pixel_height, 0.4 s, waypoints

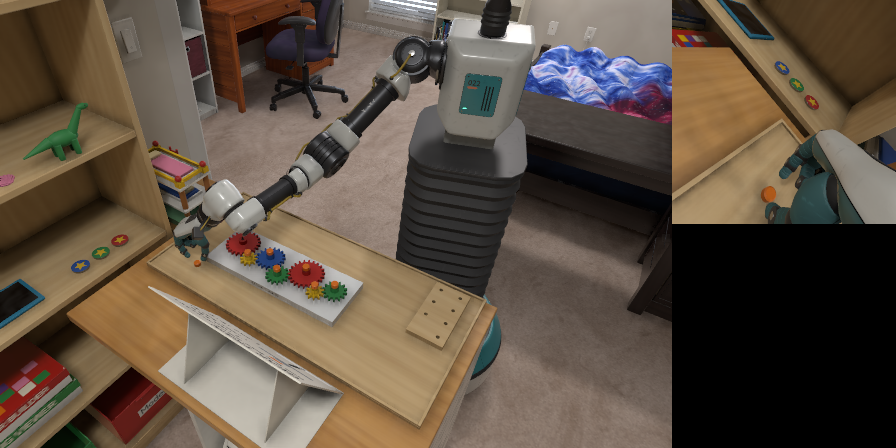R -360 840 855, 0 100 0, -97 0 24, 17, tips 15 24 124, 15 70 126, 7 44 74, -10 40 66, -21 39 59. Base. Camera 886, 1 65 76, 100 -1 0

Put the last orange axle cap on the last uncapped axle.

R196260023500500500488t500508500i501490500m500500500r500500500l501499499 B500500500
